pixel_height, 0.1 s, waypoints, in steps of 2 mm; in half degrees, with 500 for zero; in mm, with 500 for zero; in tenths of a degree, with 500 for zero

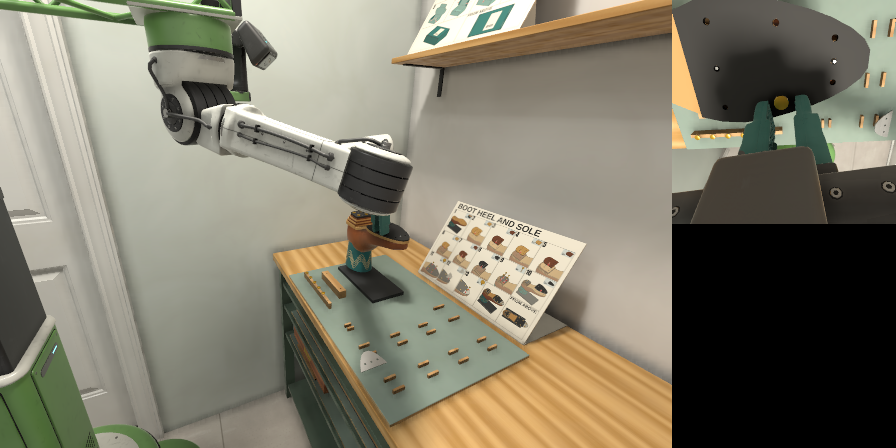R 135 314 821, 11 99 7, 54 0 -84, 21. Base. Camera 1365, 1 35 94, 100 -2 0

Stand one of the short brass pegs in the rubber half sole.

R380227526500500501497 B500500500
